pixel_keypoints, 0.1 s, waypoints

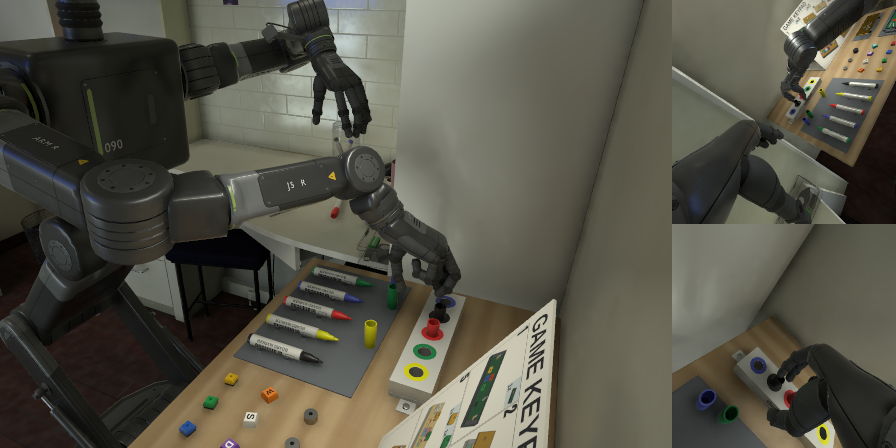R 137 100 767, 3 89 45, 98 6 -18, 44, tips 15 17 124, 23 75 126, 6 77 125, -10 40 61, -21 40 56. L -6 -199 946, -1 90 44, -60 -36 71, 96, tips 15 12 123, 21 -106 124, 4 -106 125, -13 -107 122, -28 -104 102. Base. Camera 513, 1 -89 -45

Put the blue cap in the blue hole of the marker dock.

R572472567549565560589567565t500499500i500502500m500500500r500500502l500500501 L496259500480344500514362500 B500500500
